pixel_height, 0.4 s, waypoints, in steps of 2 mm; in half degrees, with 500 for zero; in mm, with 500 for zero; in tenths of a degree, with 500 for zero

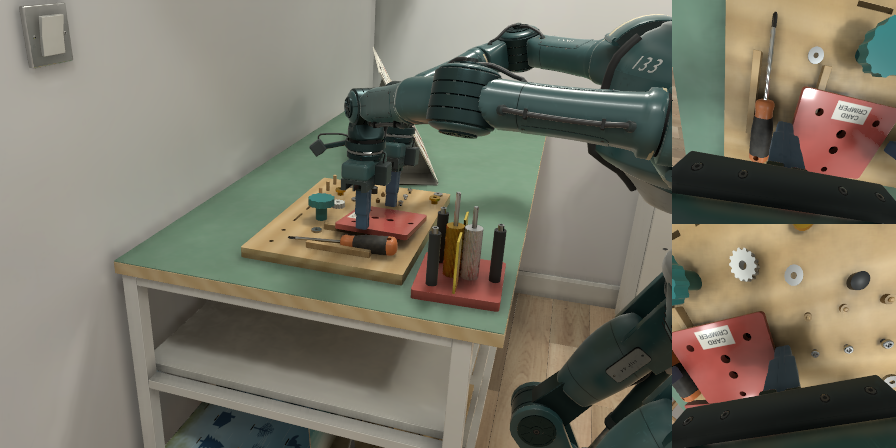R 119 468 1244, -6 98 -17, 37 18 91, 0. L 54 448 1080, -1 100 -3, 37 3 93, 0. Base. Camera 1310, 1 39 92, 100 -1 0

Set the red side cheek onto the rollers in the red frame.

R389205416500500500500 L362226425500500500501 B500500500
